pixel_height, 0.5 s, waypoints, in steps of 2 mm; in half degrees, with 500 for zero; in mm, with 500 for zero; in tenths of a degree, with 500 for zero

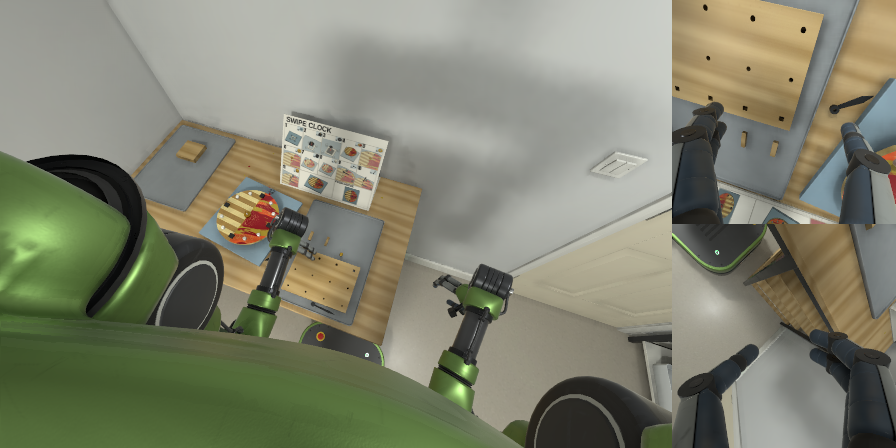R 357 850 182, -25 91 35, -52 -42 74, 56, tips 0 -37 145, 12 36 147, -12 36 147. L -152 858 330, 17 98 -4, -96 18 21, 126, tips 0 74 146, 12 -73 147, -12 -72 147. Base. Camera 1803, 0 89 46, 100 0 0

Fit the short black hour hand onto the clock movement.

R444292476500500500501t500500500i500500500 L284248477501423490462t500478499i500522499m500523499 B500500500
